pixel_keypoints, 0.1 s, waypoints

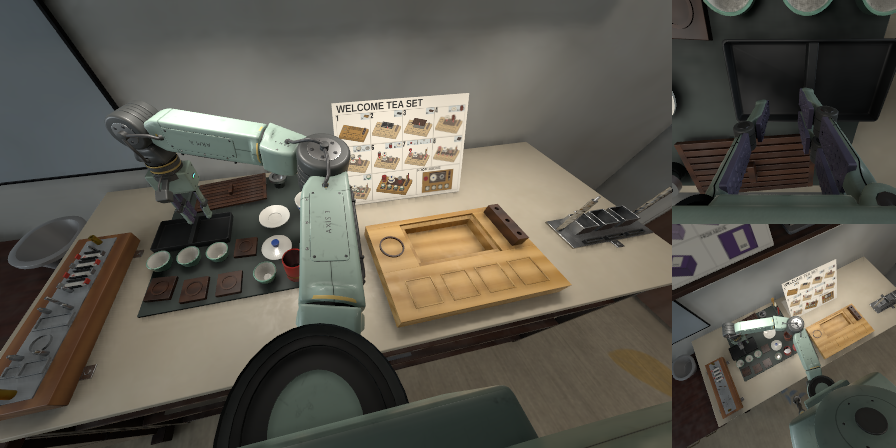R -377 -31 615, 0 64 77, -98 15 -12, 32. Base. Head -11 50. Camera 529, 0 -64 -77

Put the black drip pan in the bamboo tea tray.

R327431472364482476343487476 B500500500 E500499
